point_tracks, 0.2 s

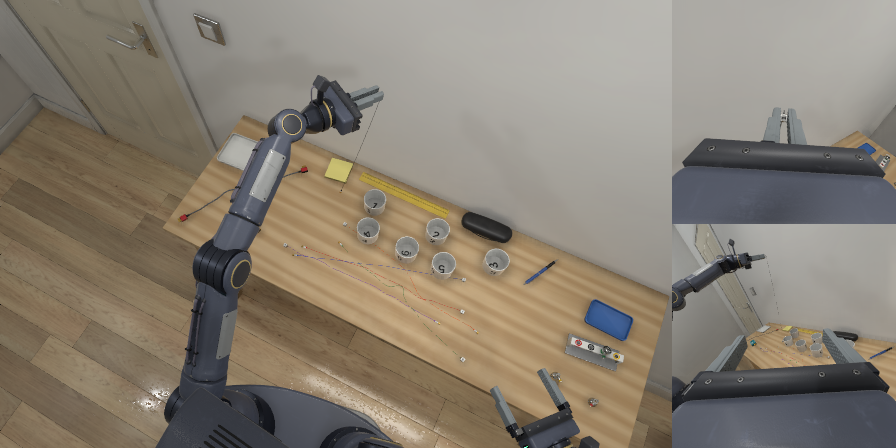R 373 323 1047, -35 -81 47, 92 -20 34, 110. L 88 -288 1150, 85 -40 34, 51 77 -38, 9. Camera 1502, -4 -42 -91
0: (552.1, 443.2, 0.991)
1: (493.4, 393.1, 1.025)
2: (544.7, 373.5, 1.069)
10: (328.3, 110.7, 1.110)
11: (378.2, 97.6, 1.145)
12: (371.1, 88.7, 1.156)

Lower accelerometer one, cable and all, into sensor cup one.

0: (552.1, 443.2, 0.991)
1: (493.4, 393.2, 1.025)
2: (544.7, 373.6, 1.069)
10: (328.3, 110.7, 1.110)
11: (377.8, 97.1, 1.146)
12: (371.4, 89.1, 1.155)
